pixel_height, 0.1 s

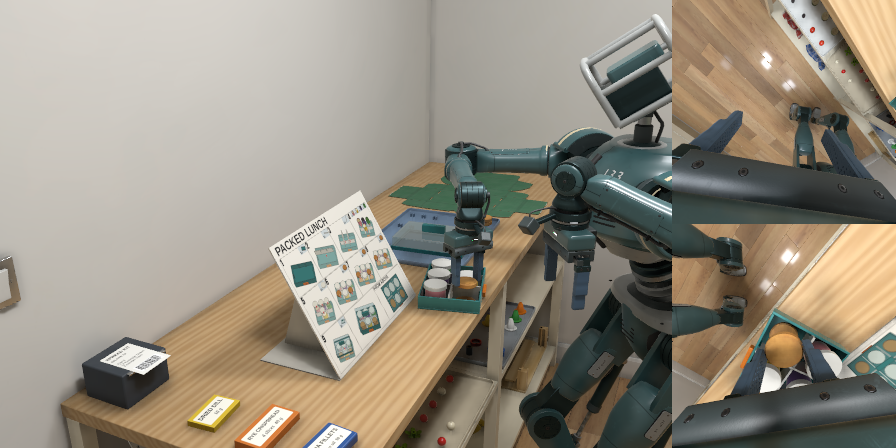R 291 674 1478, -1 100 1, -89 -1 -45, 51. L 394 531 1107, 0 100 0, -10 0 99, 110. Base. Camera 751, -1 34 94, 100 3 0

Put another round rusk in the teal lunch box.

R465283061500500500498 L563287220 B500500500
